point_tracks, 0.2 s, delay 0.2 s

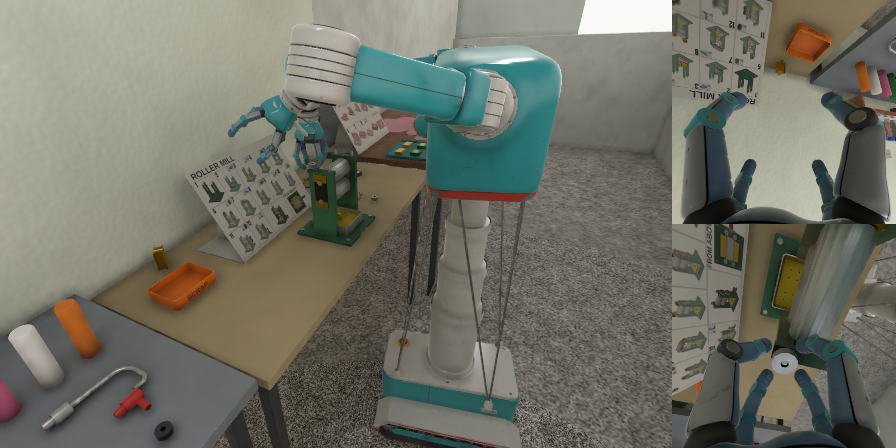R -71 -179 1076, 5 87 49, 54 39 -75, 40, tips 0 -27 123, 27 0 123, 0 26 123, -27 0 123. L -196 -195 853, -73 55 40, 41 82 -39, 103, tips 0 59 123, 59 0 123, 0 -58 124, -59 0 123. Base. Camera 619, -6 -87 -49
0: (307.3, 122.0, 1.017)
1: (306.2, 160.0, 1.098)
2: (316.0, 165.4, 1.054)
3: (0.000, -0.027, 0.123)
4: (0.027, 0.000, 0.123)
5: (0.000, 0.026, 0.123)
6: (-0.027, 0.000, 0.123)
10: (286.1, 104.9, 0.805)
11: (260.3, 159.7, 0.829)
12: (243.4, 121.2, 0.878)
13: (0.000, 0.059, 0.123)
14: (0.059, 0.000, 0.123)
15: (0.000, -0.058, 0.124)
16: (-0.059, 0.000, 0.123)
base: (0.000, 0.000, 0.000)

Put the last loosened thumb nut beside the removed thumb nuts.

0: (307.6, 121.8, 1.017)
1: (313.4, 159.5, 1.098)
2: (308.9, 165.7, 1.054)
3: (0.000, -0.021, 0.123)
4: (0.023, 0.000, 0.122)
5: (0.000, 0.023, 0.122)
6: (-0.022, 0.000, 0.123)
10: (286.1, 104.6, 0.805)
11: (260.3, 159.5, 0.829)
12: (243.4, 120.9, 0.877)
14: (0.059, 0.000, 0.124)
16: (-0.059, 0.000, 0.124)
